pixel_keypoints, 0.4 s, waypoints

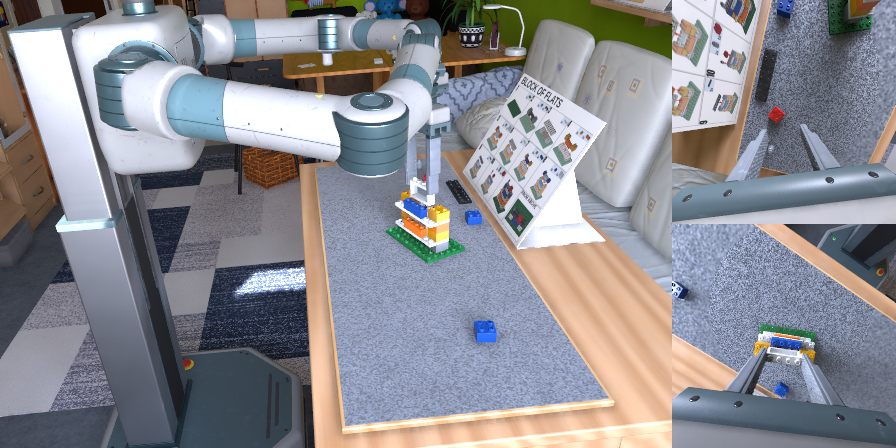R 176 -84 1162, 8 90 43, -47 -34 81, 63. L 222 -218 1460, 7 88 46, -88 27 -39, 59. Base. Camera 630, -6 -88 -47

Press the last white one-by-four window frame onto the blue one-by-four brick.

R581356505594447507573433500 L584304500572378500596368500 B500500500
